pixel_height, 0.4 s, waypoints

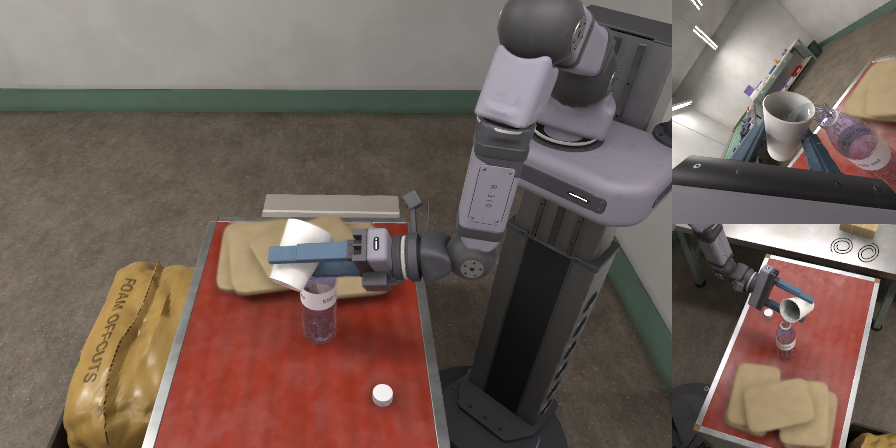R -77 578 612, -97 20 16, 25 85 47, 59. Camera 805, 0 63 77, 100 0 0

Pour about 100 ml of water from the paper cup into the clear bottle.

R284260229496500502499
